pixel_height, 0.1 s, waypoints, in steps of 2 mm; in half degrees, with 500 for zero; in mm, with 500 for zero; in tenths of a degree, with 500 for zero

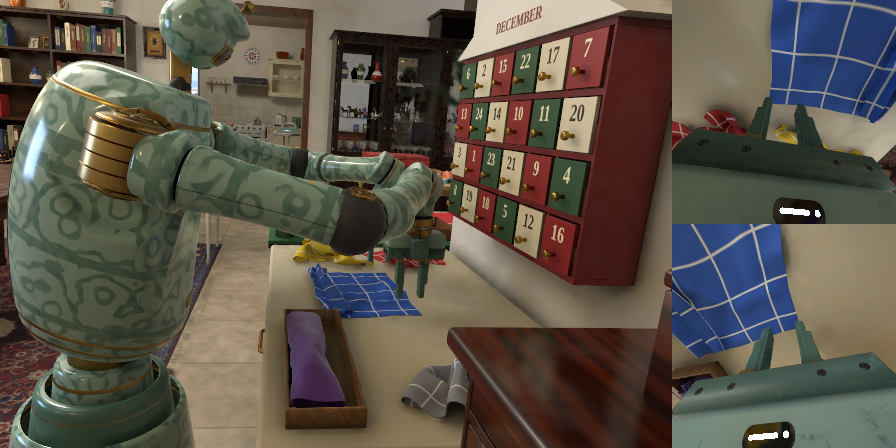R 166 325 904, 1 100 0, 99 -1 12, 32. L 124 322 1128, 1 100 -1, -99 1 -10, 32. Base. Camera 1118, 1 21 98, 100 -6 0

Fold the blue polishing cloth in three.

R411290396500500499500 L380256398500500500500 B500500500
